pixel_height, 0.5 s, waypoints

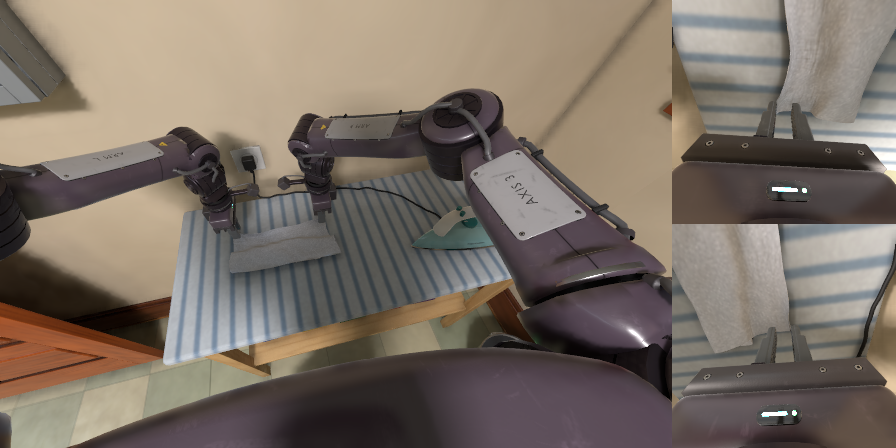R -44 591 454, 0 100 0, -20 0 98, 20. L -284 589 397, 0 100 0, 20 0 -98, 20. Base. Camera 630, 0 81 58, 100 0 0

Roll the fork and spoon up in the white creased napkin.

R327234047500500500572 L235251047501500500563 B500499500
